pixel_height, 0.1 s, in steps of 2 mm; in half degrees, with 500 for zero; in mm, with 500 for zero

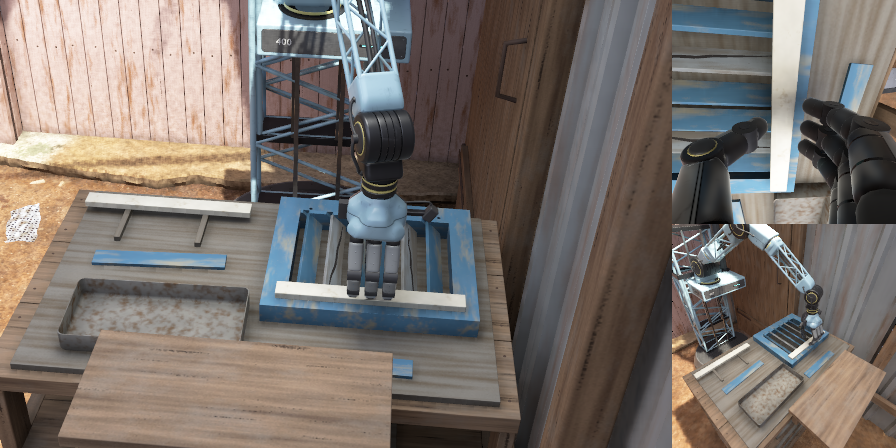R 105 1020 1242, -1 100 -6, -6 -6 -100, 40, tips 0 -33 176, 30 31 178, 0 31 178, -30 31 178. Camera 1866, 2 59 81, 100 -4 0

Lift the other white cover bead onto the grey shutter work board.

R370278421500500500499t500500500i500500500m500500500r500500500
